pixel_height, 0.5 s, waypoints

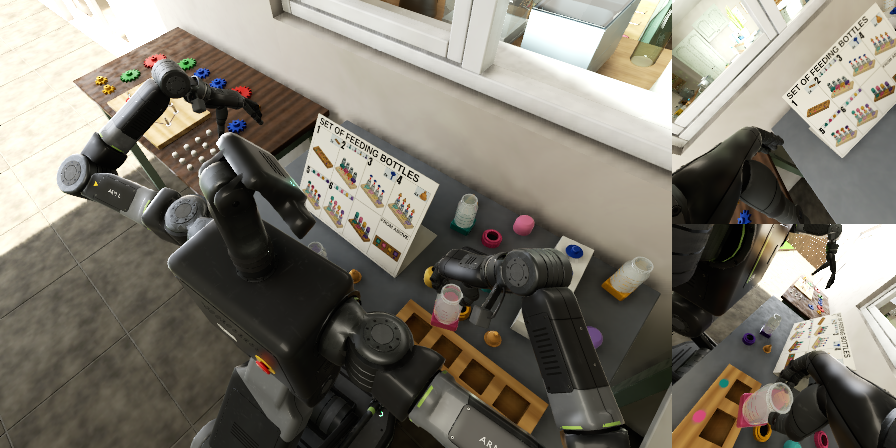R 159 722 339, 0 100 0, -69 0 72, 32, tips 15 19 124, 24 68 126, 6 66 125, -10 43 56, -22 42 51. L -330 680 832, 0 100 0, -84 0 -54, 96, tips 15 12 123, 21 -106 124, 4 -106 125, -13 -107 122, -28 -104 102. Base. Camera 974, -8 81 58, 100 10 0

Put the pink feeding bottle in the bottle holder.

R450291252500500500485t502521495i498488497m500491497r499500501l500500500 L239128294500500500500 B501493451
